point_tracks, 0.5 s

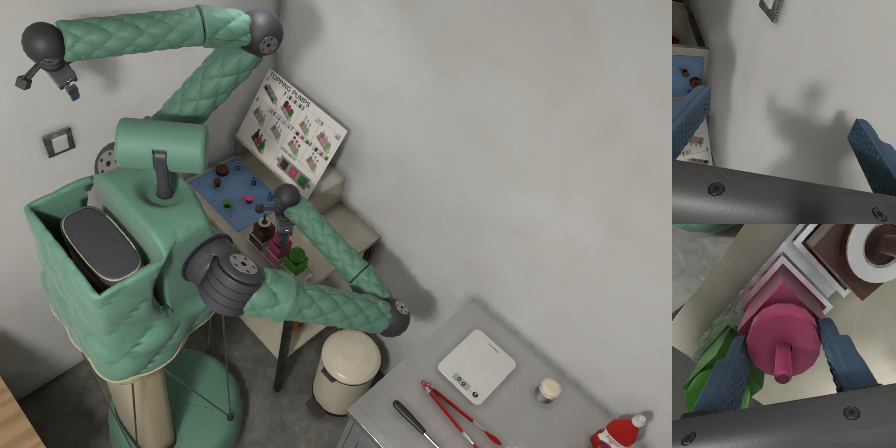R -189 44 2011, -15 62 77, -18 -78 60, 54. L -685 -364 1431, -31 9 95, -60 -79 -11, 110. Base. Camera 1713, 15 -63 -76
0: (283.4, 213.6, 1.919)
1: (281.8, 244.1, 1.988)
2: (279.2, 227.2, 2.033)
10: (50.2, 57.9, 1.318)
11: (40.7, 53.8, 1.424)
12: (75.0, 97.1, 1.439)
base: (0.000, 0.000, 0.000)

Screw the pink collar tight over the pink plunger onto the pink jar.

0: (283.3, 213.6, 1.920)
1: (277.6, 242.7, 1.991)
2: (283.2, 229.1, 2.032)
10: (50.1, 58.0, 1.318)
11: (40.7, 54.0, 1.424)
12: (75.0, 97.2, 1.439)
